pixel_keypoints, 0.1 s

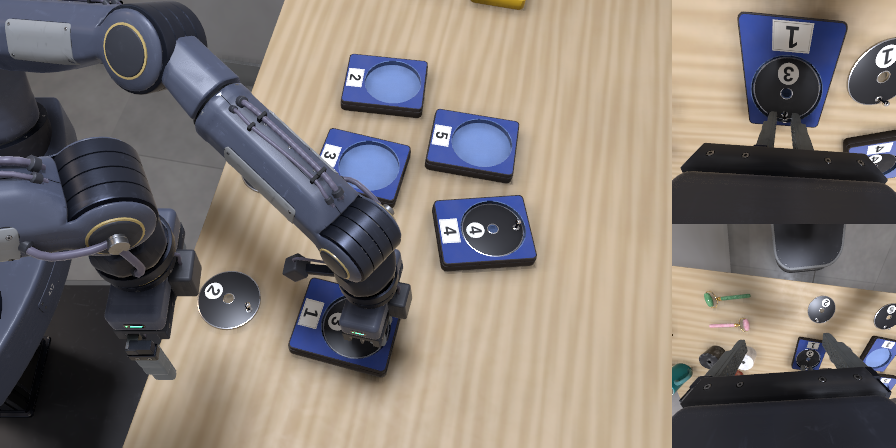R -169 93 703, 2 51 86, 1 -86 51, 110. L 59 136 901, 16 54 83, 29 -83 48, 20. Camera 887, -2 -51 -86

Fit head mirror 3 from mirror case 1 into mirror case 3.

R305553500327724500344549500 L533590500545641495541664505
